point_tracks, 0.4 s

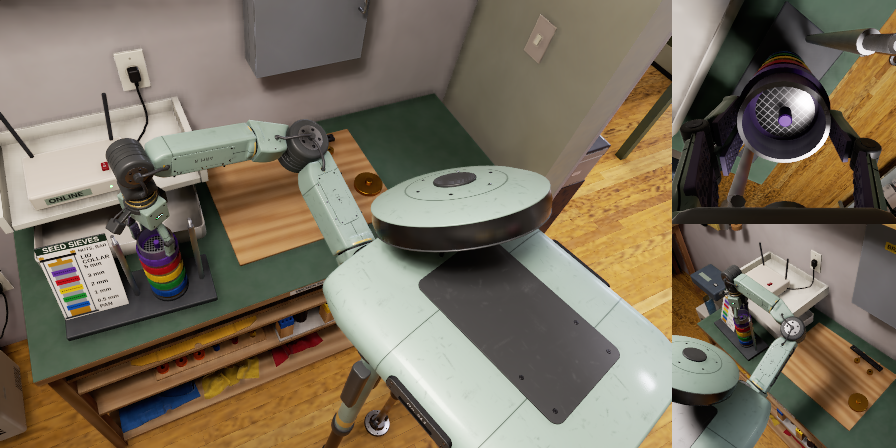R -401 34 1103, -11 59 80, 82 50 -26, 76. Base. Camera 1975, 11 -59 -80
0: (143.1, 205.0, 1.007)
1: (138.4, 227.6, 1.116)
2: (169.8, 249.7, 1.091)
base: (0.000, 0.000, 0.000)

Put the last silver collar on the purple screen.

0: (143.2, 205.3, 1.008)
1: (136.9, 226.7, 1.118)
2: (171.6, 251.2, 1.090)
